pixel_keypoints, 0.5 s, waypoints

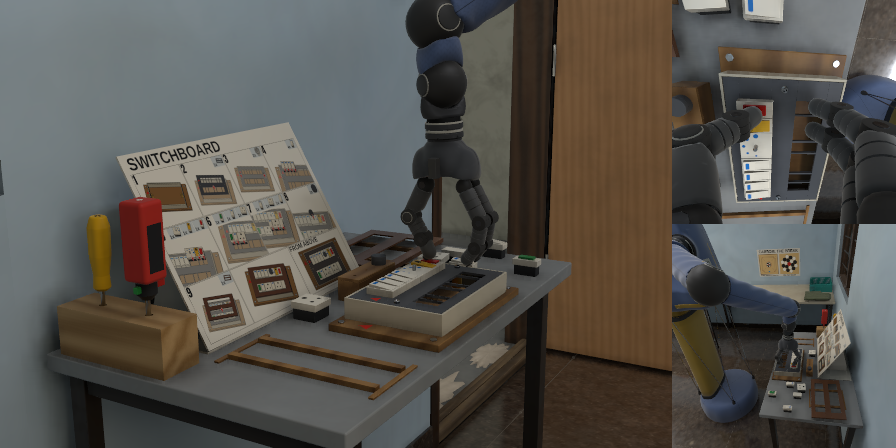R 182 40 1469, 7 98 20, 84 5 -53, 51, tips 0 -37 176, 15 37 178, -15 37 178. Camera 467, -2 -97 -23

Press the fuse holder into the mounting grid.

R621397510606506509648507508t500497501i500500500m500501500
